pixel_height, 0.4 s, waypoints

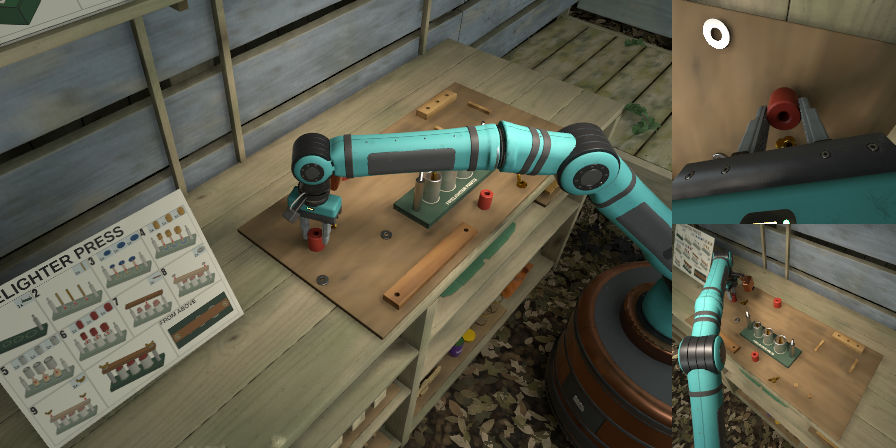R -48 911 882, 0 100 0, -94 0 35, 38. Camera 960, 0 70 71, 100 0 0

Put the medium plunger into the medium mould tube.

R325216094500502500490
